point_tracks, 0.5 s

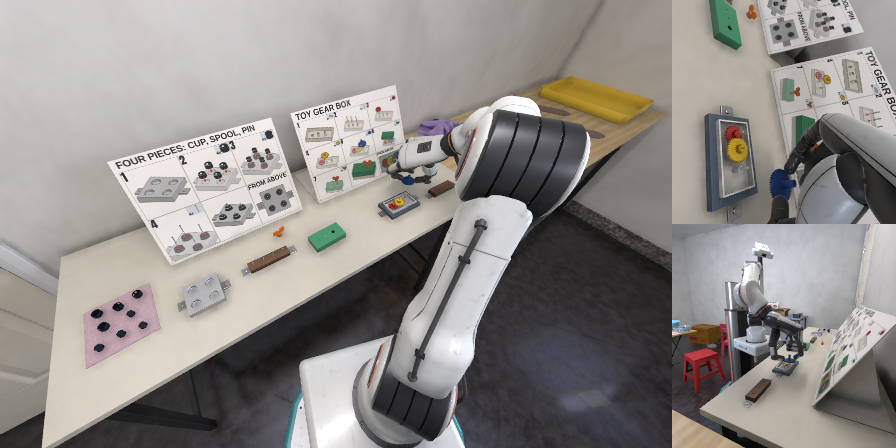R 250 -152 874, 9 33 94, -97 -19 16, 19, tips 24 38 154, 24 95 157, 9 63 96, -14 59 85, -31 57 77. Base. Head -15 49. Camera 622, 0 -66 -75
0: (414.3, 159.5, 0.761)
1: (413.0, 180.0, 0.871)
2: (401.6, 178.2, 0.877)
3: (0.024, 0.038, 0.154)
4: (0.024, 0.095, 0.157)
5: (0.009, 0.063, 0.096)
6: (-0.014, 0.059, 0.085)
7: (-0.031, 0.057, 0.077)
base: (0.000, 0.000, 0.000)
head: (-0.254, 0.850)

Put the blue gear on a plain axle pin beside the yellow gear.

0: (412.5, 168.8, 0.734)
1: (409.7, 189.1, 0.844)
2: (402.4, 187.6, 0.849)
3: (0.024, 0.041, 0.154)
4: (0.025, 0.091, 0.156)
5: (0.009, 0.063, 0.094)
6: (-0.015, 0.060, 0.084)
7: (-0.030, 0.057, 0.077)
